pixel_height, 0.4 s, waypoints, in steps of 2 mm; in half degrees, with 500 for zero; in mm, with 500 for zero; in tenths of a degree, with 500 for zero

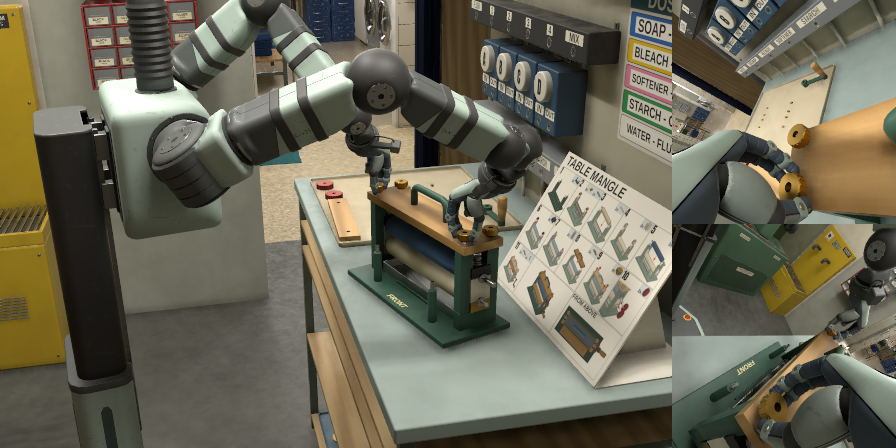R 207 545 1281, -1 100 1, -61 -1 80, 20, tips 13 23 104, 20 56 105, 5 55 105, -8 33 52. L 69 545 1547, 0 100 4, -39 3 -92, 20, tips 12 -22 104, 20 -54 105, 5 -55 105, -8 -34 53. Base. Camera 1605, -1 38 93, 100 3 0

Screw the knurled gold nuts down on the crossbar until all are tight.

R464233531500581500485t501514496i499491498m499492497r500500497 L378185530499580500484t501486496i499507498m500507497r500500497 B500500500
